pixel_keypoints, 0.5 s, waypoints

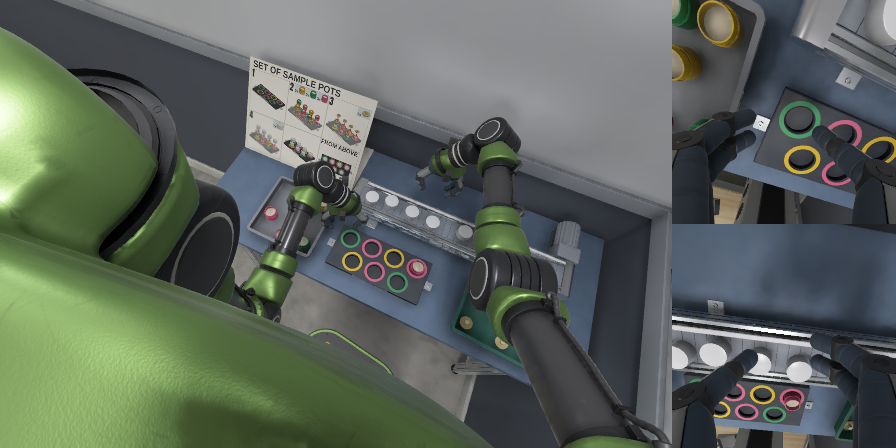R 281 -101 904, 0 43 90, 97 20 -10, 50, tips 0 -34 145, 12 33 147, -12 33 147. L 22 -2 933, 1 43 90, 99 12 -7, 54, tips 0 36 145, 12 -35 147, -12 -34 147. Base. Camera 928, 0 -42 -91

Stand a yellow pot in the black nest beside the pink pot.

R611408500583441501611449500t500499500i500500500m500500500 L462442556480476550453470549t500501500i500499500m500500500 B500500500
